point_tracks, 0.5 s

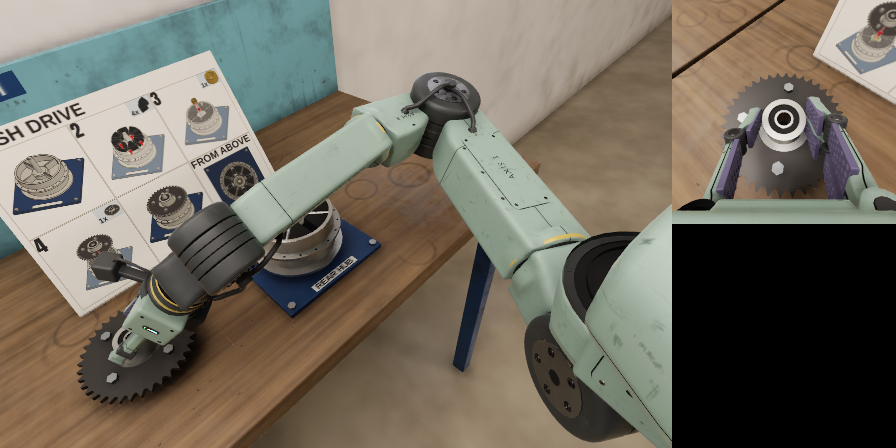R -273 146 519, -64 50 58, 12 -68 72, 49. Base. Camera 492, -10 -73 -67
0: (166.7, 297.2, 0.449)
1: (118.4, 356.0, 0.494)
2: (144.2, 310.2, 0.544)
base: (0.000, 0.000, 0.000)

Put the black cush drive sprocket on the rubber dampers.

0: (173.4, 231.8, 0.407)
1: (126.8, 289.6, 0.466)
2: (153.1, 255.4, 0.505)
